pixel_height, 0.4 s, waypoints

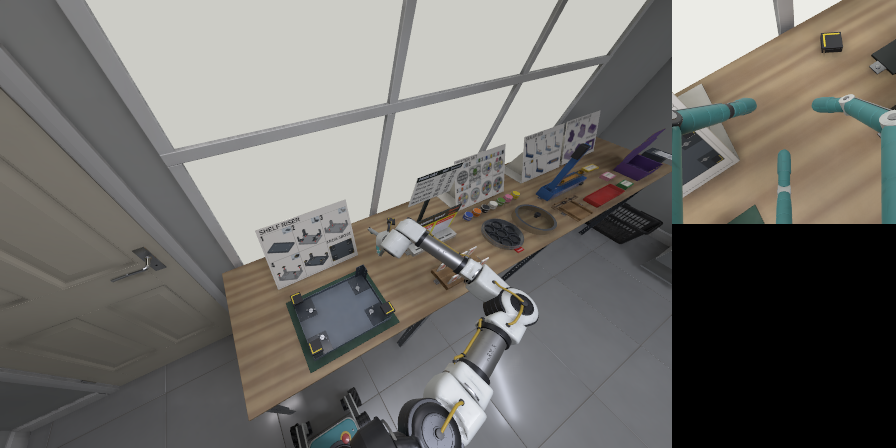R 200 840 649, 0 74 67, 79 42 -45, 67, tips 0 -39 199, 34 20 200, -34 20 200. Base. Camera 967, 0 75 66, 100 0 0

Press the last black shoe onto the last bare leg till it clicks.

R385227096511554534501t500500500i500500500m500500500 B500500500
